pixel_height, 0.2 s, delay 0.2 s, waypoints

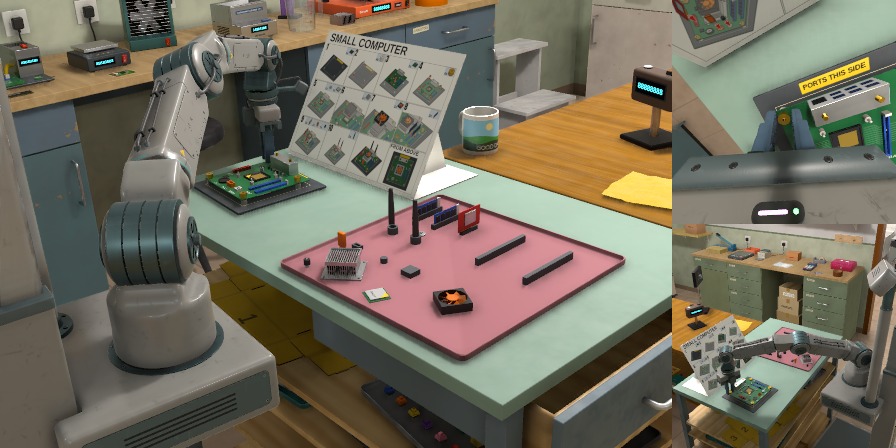R -183 588 1691, 0 100 0, 32 0 -95, 19. Base. Camera 626, -2 41 91, 100 6 0

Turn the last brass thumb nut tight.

R267155037500526500481 B500500500
